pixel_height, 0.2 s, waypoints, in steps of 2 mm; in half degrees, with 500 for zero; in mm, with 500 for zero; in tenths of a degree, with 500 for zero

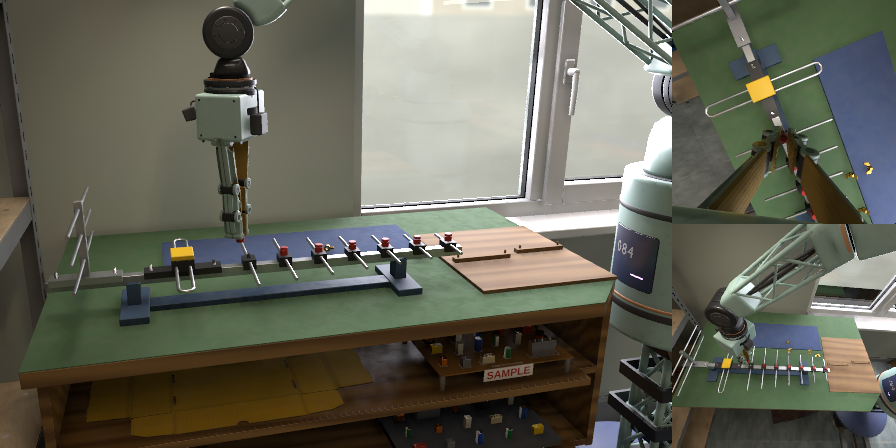R -181 350 1138, 0 100 0, 25 0 97, 13. Base. Camera 1293, 0 29 96, 100 0 0

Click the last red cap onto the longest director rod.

R241229467500500500487 B500500500
